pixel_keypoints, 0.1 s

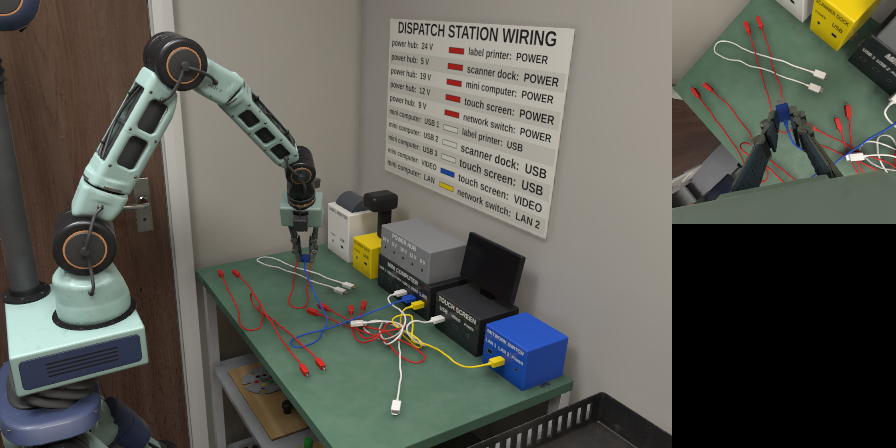R -76 73 1499, 1 71 71, 100 3 -5, 20. Base. Camera 730, 1 -94 -35

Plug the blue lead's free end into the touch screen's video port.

R479491476481544477489545475
